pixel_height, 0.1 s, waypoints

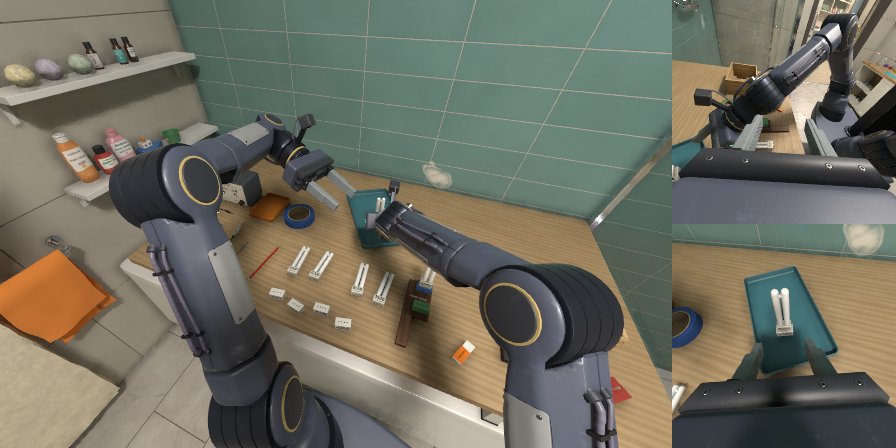R 139 522 572, 5 68 73, 100 0 -7, 60. L 12 328 439, 75 37 -55, -54 -14 -83, 60. Camera 630, 0 68 73, 100 0 0

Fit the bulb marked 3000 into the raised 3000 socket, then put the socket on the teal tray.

R382219125499500500500 L340196302499499500500
